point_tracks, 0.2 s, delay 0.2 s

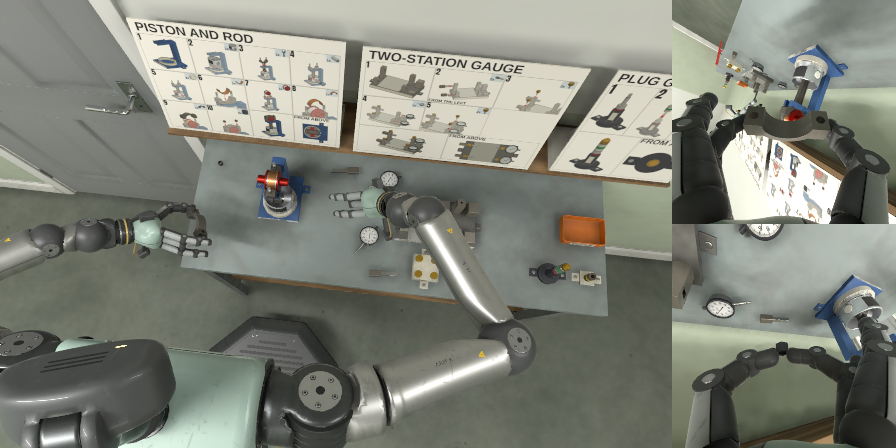R 75 -75 1198, -30 -20 93, -92 32 -23, 7, tips 0 -14 129, 23 84 142, 0 10 130, -23 84 142. L -350 0 1139, 83 -11 55, -43 -75 50, 79, tips 0 52 145, 23 -77 145, 0 -45 146, -23 -78 145. Base. Camera 1307, 0 -27 -96
0: (382.0, 201.3, 1.086)
1: (368.4, 192.7, 1.201)
2: (359.0, 195.8, 1.195)
3: (0.000, -0.014, 0.129)
4: (0.023, 0.084, 0.142)
5: (0.000, 0.010, 0.130)
6: (-0.023, 0.084, 0.142)
10: (142.7, 228.5, 1.074)
11: (188.6, 208.3, 1.164)
12: (199.6, 238.3, 1.114)
13: (0.000, 0.052, 0.145)
14: (0.023, -0.077, 0.145)
15: (0.000, -0.045, 0.146)
16: (-0.023, -0.078, 0.145)
base: (0.000, 0.000, 0.000)

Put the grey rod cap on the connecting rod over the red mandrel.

0: (382.3, 201.6, 1.086)
1: (367.4, 193.3, 1.200)
2: (360.4, 195.6, 1.195)
3: (0.000, -0.012, 0.128)
5: (0.000, 0.006, 0.128)
10: (142.9, 228.6, 1.073)
11: (189.5, 210.5, 1.160)
12: (198.9, 236.0, 1.118)
13: (0.000, 0.021, 0.141)
14: (0.023, -0.078, 0.145)
15: (0.000, 0.001, 0.133)
base: (0.000, 0.019, 0.001)
